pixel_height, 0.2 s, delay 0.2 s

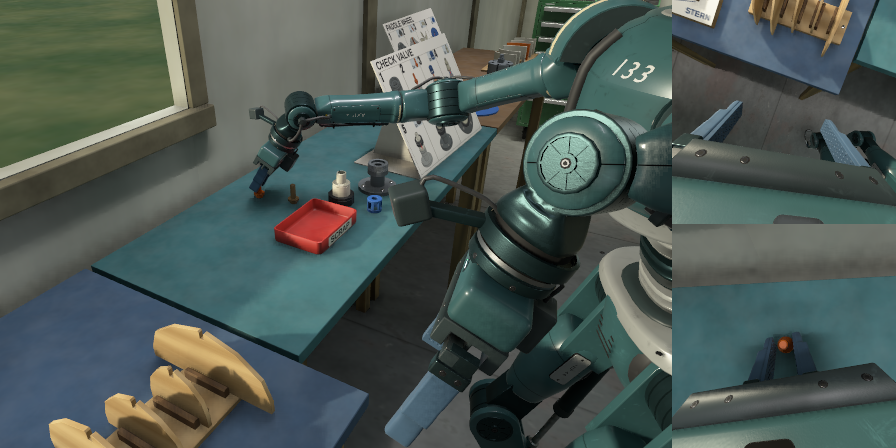R -177 501 1036, -50 85 17, 31 -1 95, 24. L 70 317 295, -41 91 4, 37 13 92, 110. Base. Camera 538, 0 51 86, 100 1 0

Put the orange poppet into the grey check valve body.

R258182037500500500476 L423374221 B500500500
